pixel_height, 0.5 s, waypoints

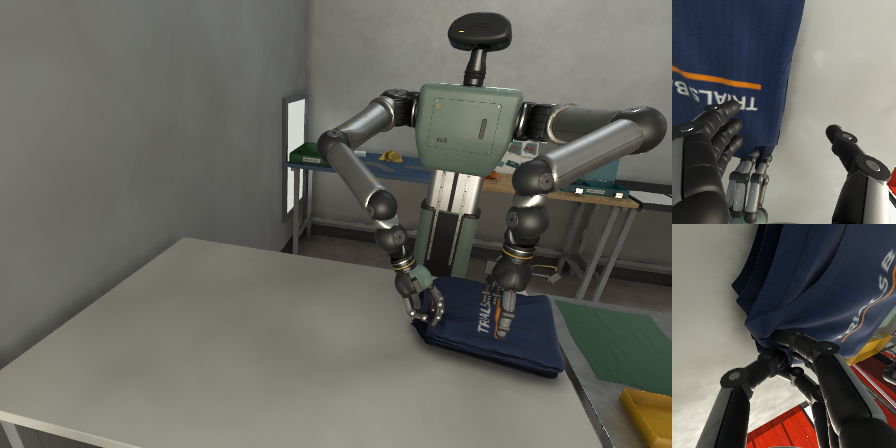R 277 571 739, 51 84 -20, 86 -49 14, 1, tips 0 -5 144, 23 -4 144, 0 14 148, -23 -5 143. L 395 491 657, -1 100 0, -27 0 -96, 99, tips 0 59 145, 23 -57 147, 0 -57 147, -23 -58 146. Base. Camera 645, 3 41 91, 100 -6 0

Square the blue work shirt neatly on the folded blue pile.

R430317074500500500499t500523486i500494496m500482493r500494497 L497314154500500500501t500500500i500500500m500500500r500500500
